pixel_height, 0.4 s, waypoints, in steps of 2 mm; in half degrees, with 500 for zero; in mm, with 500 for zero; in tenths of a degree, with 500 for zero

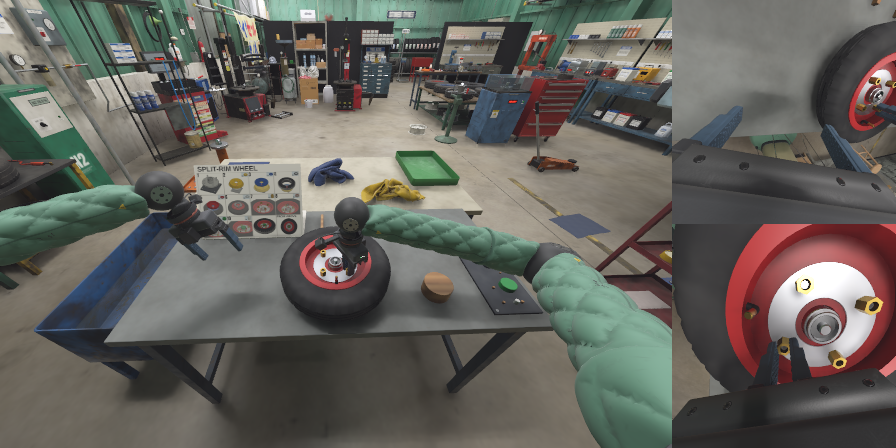R 40 543 446, 0 100 0, -52 0 86, 16. L -324 459 441, 34 94 1, 94 -34 -1, 110. Base. Camera 1427, 0 63 77, 100 0 0

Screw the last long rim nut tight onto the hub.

R348268443500536500484 L219250484500500500500 B500500500
